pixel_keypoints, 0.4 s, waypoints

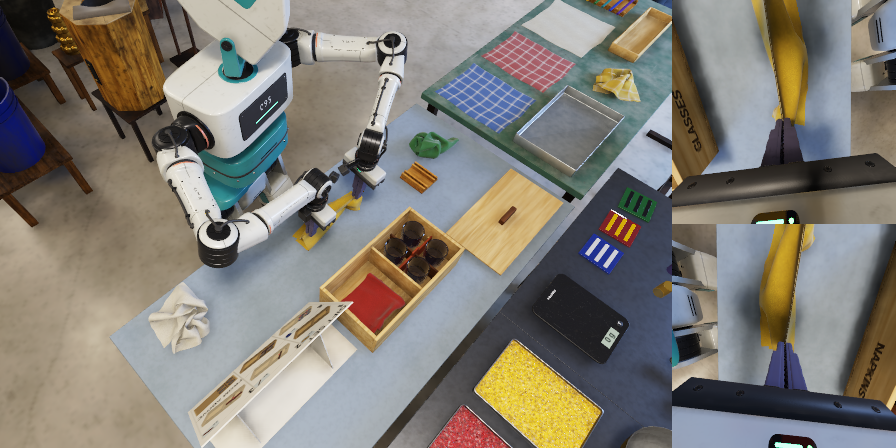R -76 21 1341, -10 48 87, 70 66 -28, 2. L 68 -97 1424, -10 48 87, -70 -66 27, 2. Base. Camera 1211, 4 -54 -84

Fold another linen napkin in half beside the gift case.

R483493508479520506481524508 L531435507524464506526468508 B500500500
